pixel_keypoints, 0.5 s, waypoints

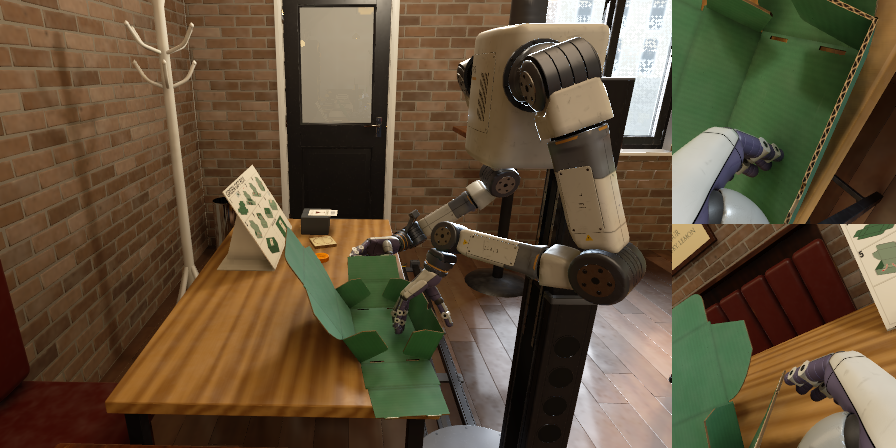R 108 113 1298, -24 59 -77, -96 -26 11, 96, tips 15 -12 123, 21 106 124, 4 106 125, -13 106 121, -28 104 102. L 211 241 1055, 20 98 -1, 91 -19 -37, 96, tips 15 12 123, 21 -106 124, 4 -106 125, -12 -106 122, -29 -104 102. Base. Camera 1413, 0 -95 -33

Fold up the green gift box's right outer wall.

R539520501552563502515549500t500500500i499499500m500500500r500500500l500500500 L569583503604651508556660501t500500500i500501500m500500500r500500500l500500500 B500500500
